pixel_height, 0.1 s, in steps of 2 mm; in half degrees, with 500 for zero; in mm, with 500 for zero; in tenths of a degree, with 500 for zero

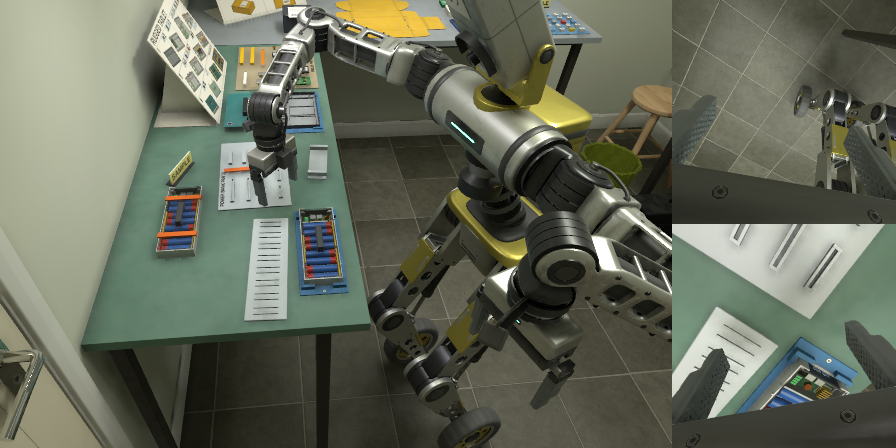R -118 728 905, 7 100 0, 57 -5 82, 100. L 238 563 350, 0 100 0, -46 0 89, 110. Base. Camera 1623, 2 68 73, 100 -2 0

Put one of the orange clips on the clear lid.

R264175447502530503500 L506359530 B500500500
